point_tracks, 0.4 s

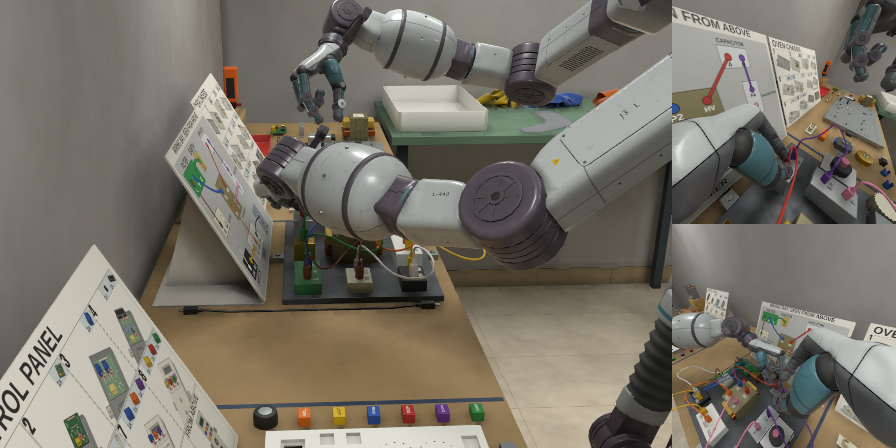R -18 -227 1616, 27 94 -21, -88 16 -44, 12, tips 21 36 153, 23 81 155, 9 55 92. L -71 -34 1568, 42 47 77, 79 22 -57, 0, tips 21 -45 153, 25 -71 155, 9 -56 79. Base. Camera 582, 0 -94 -34
0: (310.8, 61.4, 1.641)
1: (332.9, 112.7, 1.623)
2: (319.3, 114.1, 1.609)
3: (0.021, 0.036, 0.153)
4: (0.023, 0.081, 0.155)
5: (0.009, 0.055, 0.092)
10: (270.4, 174.8, 1.475)
11: (303.3, 207.1, 1.562)
12: (295.6, 205.0, 1.573)
13: (0.021, -0.045, 0.153)
14: (0.025, -0.071, 0.155)
15: (0.009, -0.056, 0.079)
base: (0.000, 0.000, 0.000)

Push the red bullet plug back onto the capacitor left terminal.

0: (311.0, 61.4, 1.641)
1: (333.1, 112.7, 1.623)
2: (319.5, 114.2, 1.609)
4: (0.023, 0.080, 0.155)
5: (0.009, 0.055, 0.093)
10: (271.3, 171.8, 1.479)
11: (303.3, 206.7, 1.564)
12: (295.5, 204.8, 1.575)
13: (0.023, -0.061, 0.147)
14: (0.027, -0.056, 0.149)
15: (0.009, -0.055, 0.080)
